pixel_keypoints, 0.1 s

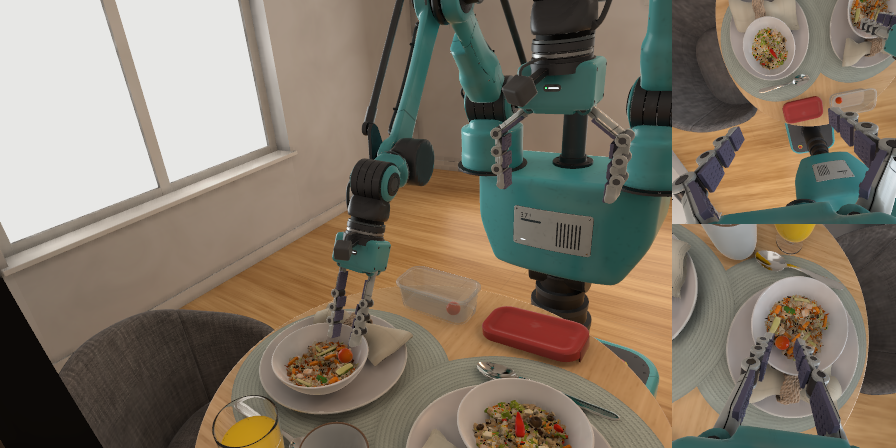R 17 179 792, -18 98 10, -78 -21 59, 32. L 277 -40 597, 14 90 41, -75 -18 64, 116. Camera 1328, -14 -90 -41

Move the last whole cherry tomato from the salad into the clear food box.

R520571506518680508497665504 L721311499
